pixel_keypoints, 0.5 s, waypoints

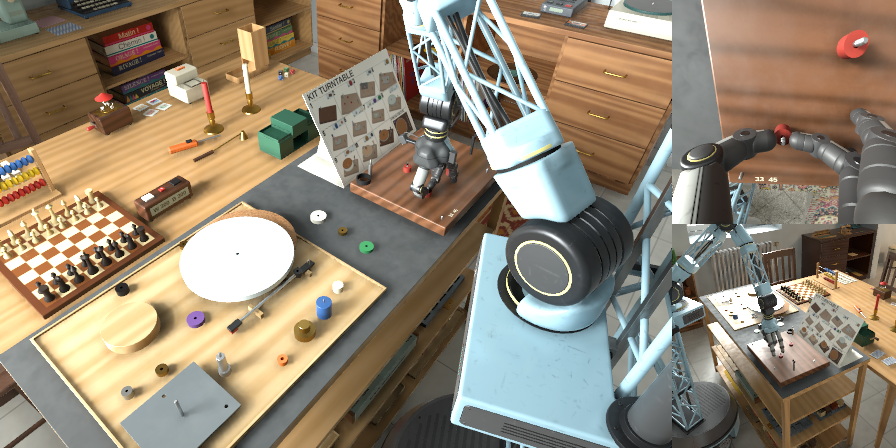R 260 -96 1334, 2 74 67, 63 -53 57, 14, tips 0 -21 158, 30 95 176, 0 17 160, -30 98 175. Base. Camera 1709, -1 -74 -67

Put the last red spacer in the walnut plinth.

R595395501586453499594443502t500499500i500499500m500501500r500501500 B500500500
